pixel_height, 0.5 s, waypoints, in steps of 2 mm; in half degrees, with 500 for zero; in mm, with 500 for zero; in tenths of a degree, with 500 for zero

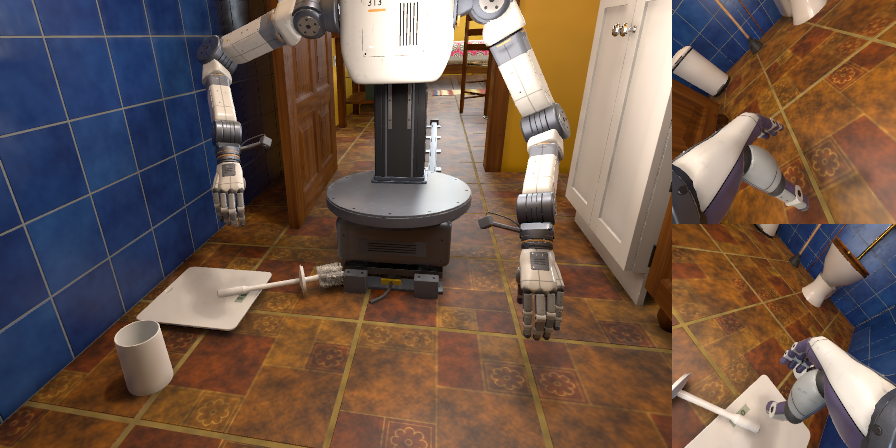R -270 409 1021, 1 100 0, 15 0 -99, 60, tips 15 10 124, 21 84 126, 4 84 125, -13 85 121, -27 86 109. L 367 540 724, 0 100 0, 22 0 98, 96, tips 15 12 123, 21 -106 124, 4 -106 125, -13 -107 122, -28 -104 102. Base. Camera 702, -2 40 92, 100 5 0

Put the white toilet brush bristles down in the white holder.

R230260069501499500499t500499500i500500500r500499500l500500500 L524314081 B500500500
